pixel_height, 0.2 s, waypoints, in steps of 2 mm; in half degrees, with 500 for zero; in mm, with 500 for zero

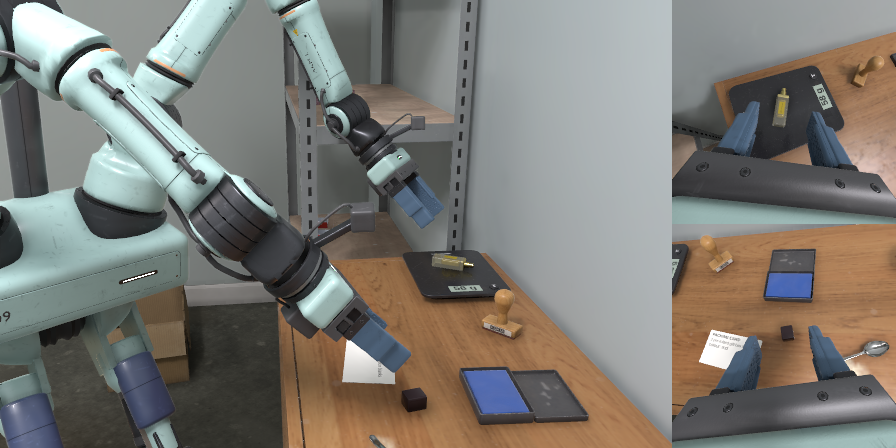R 51 338 591, 67 71 21, 30 0 -95, 58. L 162 320 1000, 64 71 -28, -40 0 -92, 58. Camera 1171, 0 32 95, 100 0 0

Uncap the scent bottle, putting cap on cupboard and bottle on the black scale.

R381337418500500500500 L427210427500500500500
